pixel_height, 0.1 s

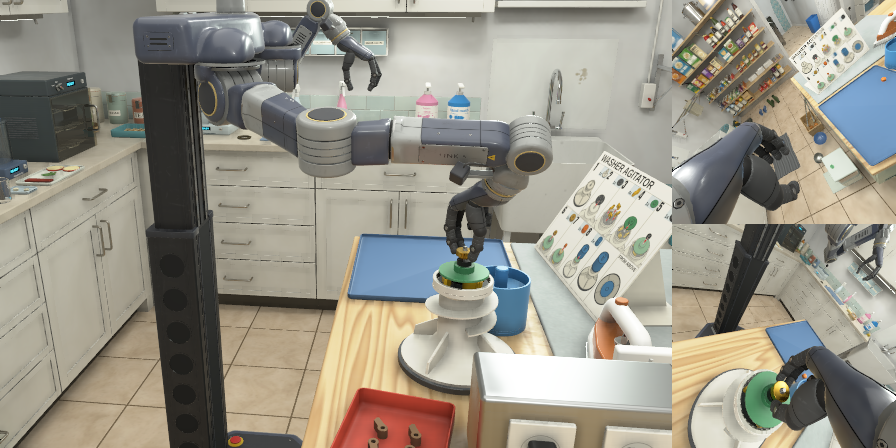R 225 410 1005, 0 100 0, -41 0 91, 25, tips 15 26 124, 23 67 125, 6 66 125, -10 40 65, -21 39 59. L 69 229 1782, 0 100 0, -99 0 11, 40, tips 15 -19 124, 21 -74 125, 4 -75 125, -12 -75 122, -27 -77 109. Base. Camera 635, 0 34 94, 100 0 0

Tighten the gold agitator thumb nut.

R464249224500503500483t501515496i499493498m499492497r500500497l501500497 L359085406500500500501t500500500i500501500m500499500r500500500l500500500 B500500500
